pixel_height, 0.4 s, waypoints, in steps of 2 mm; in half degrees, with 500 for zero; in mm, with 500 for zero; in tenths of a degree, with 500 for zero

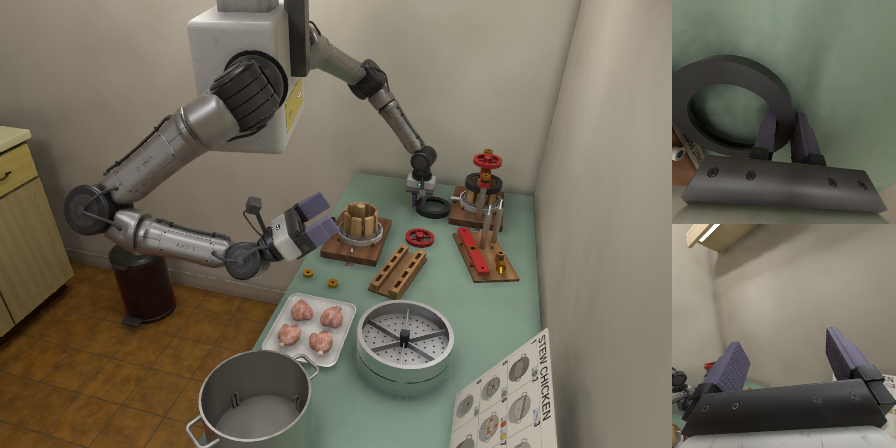R -22 500 812, 85 -49 19, 17 -9 -98, 94. L 297 914 1559, 0 100 0, -96 0 29, 21. Base. Camera 1757, 0 54 84, 100 0 0

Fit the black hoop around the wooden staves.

R323213628 L418183460500503500479 B500500500
